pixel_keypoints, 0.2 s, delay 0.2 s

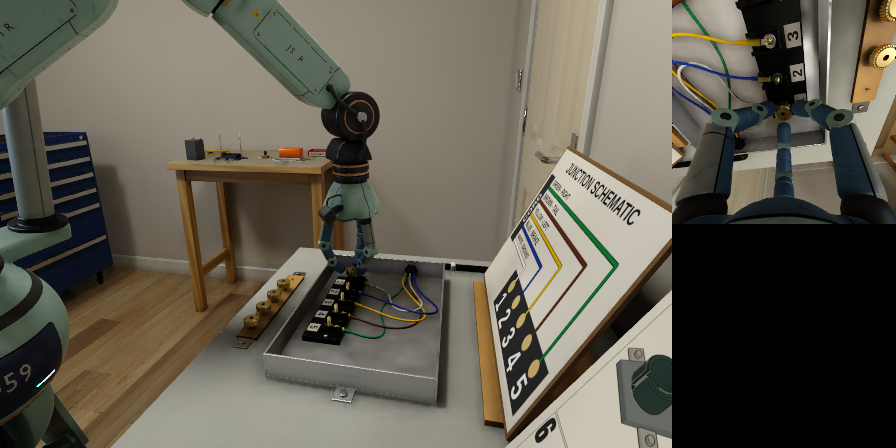R 29 70 740, 3 95 31, -57 -24 79, 23, tips 0 -20 147, 17 10 147, -17 10 146. Base. Camera 343, -3 -95 -31

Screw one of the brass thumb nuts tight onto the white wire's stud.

R514462501529560523501560481t500500500i500500500m500500500
